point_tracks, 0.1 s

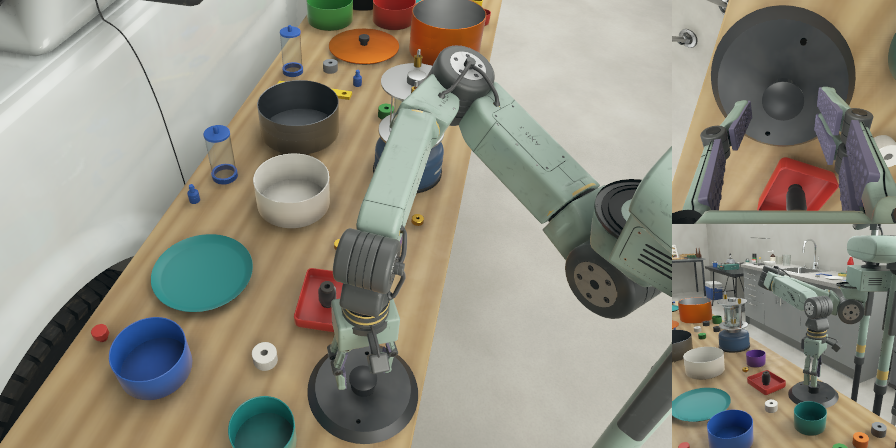R 41 217 872, 1 70 71, -98 15 -13, 60. Base. Camera 847, -1 -70 -71
0: (363.8, 319.7, 0.786)
1: (387.5, 360.6, 0.877)
2: (336.2, 370.6, 0.866)
base: (0.000, 0.000, 0.000)

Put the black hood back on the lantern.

0: (364.2, 329.3, 0.802)
1: (387.4, 368.7, 0.893)
2: (337.0, 378.1, 0.883)
